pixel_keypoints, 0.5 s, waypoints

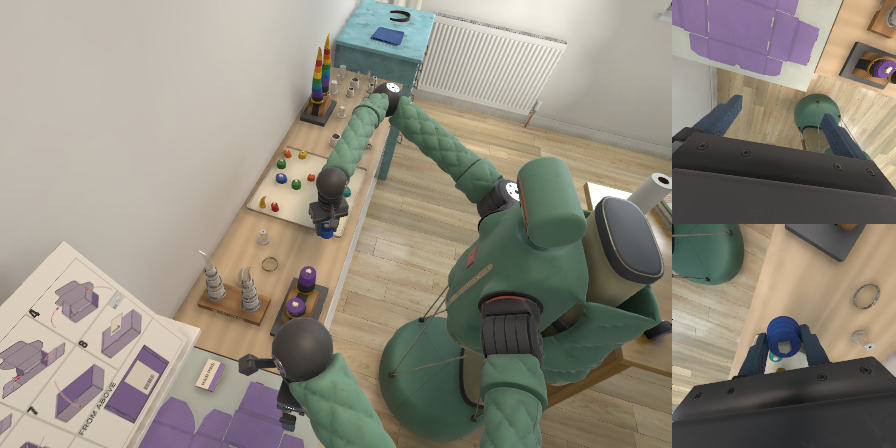R -31 17 1224, -9 63 77, -93 23 -30, 44. L -68 311 715, -10 63 77, 23 -74 64, 110. Base. Camera 1102, 10 -63 -77

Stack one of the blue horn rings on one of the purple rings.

R479502387487545386468538405 L464716500472698500452804500 B500500500
